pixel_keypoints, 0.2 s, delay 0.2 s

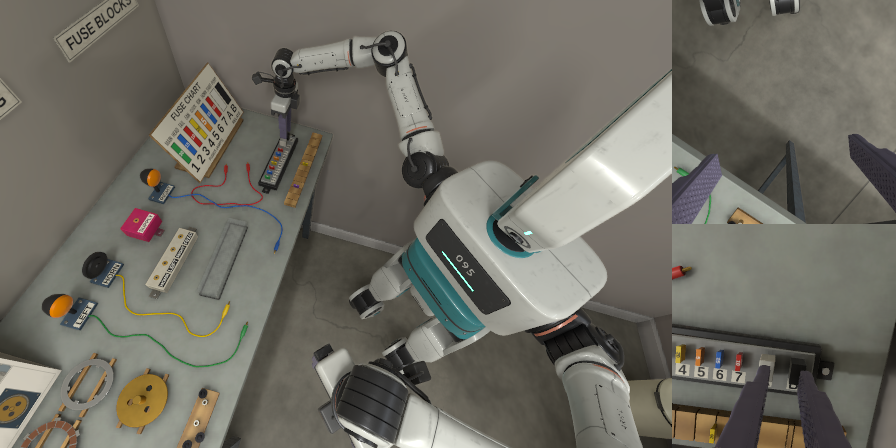R -181 -331 1095, -13 49 86, 25 -83 51, 29. L 4 311 539, -13 49 86, 51 78 -37, 128. Base. Camera 881, 13 -49 -86

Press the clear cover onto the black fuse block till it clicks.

R438340447433396440447369463 B500500500
